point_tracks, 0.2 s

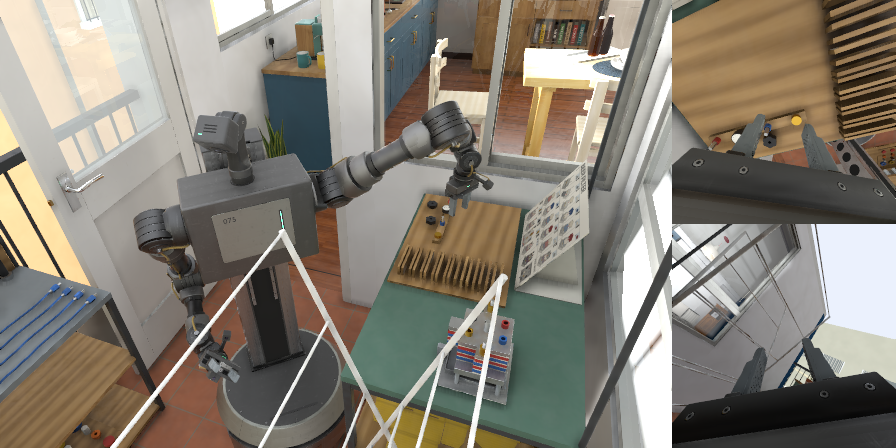R -300 408 1295, 41 -5 -91, -77 -55 -32, 50. L 413 -52 1595, 3 77 64, -80 40 -45, 52. Base. Camera 1862, -6 -80 -59
0: (217.2, 362.5, 1.404)
1: (236.1, 377.7, 1.306)
2: (214.3, 366.2, 1.284)
10: (462.4, 178.0, 1.519)
11: (450.2, 211.8, 1.579)
12: (464.8, 203.4, 1.612)
base: (0.000, 0.000, 0.000)

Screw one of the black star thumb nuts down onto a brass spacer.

0: (217.2, 362.4, 1.404)
1: (236.1, 377.6, 1.306)
2: (214.3, 366.2, 1.284)
10: (453.7, 175.8, 1.569)
11: (443.5, 209.6, 1.624)
12: (456.3, 200.7, 1.661)
